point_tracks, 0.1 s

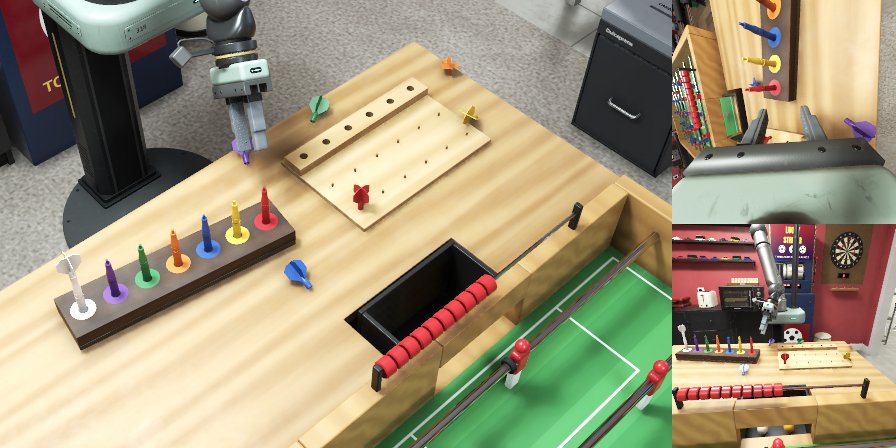R -129 -124 1449, 16 97 17, -53 -6 85, 47. Base. Camera 1130, 1 -65 -76
0: (236.3, 63.2, 1.428)
1: (260.6, 141.4, 1.420)
2: (240.9, 142.0, 1.477)
base: (0.000, 0.000, 0.000)

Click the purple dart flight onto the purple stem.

0: (233.8, 57.3, 1.432)
1: (251.0, 137.6, 1.429)
2: (244.6, 132.8, 1.492)
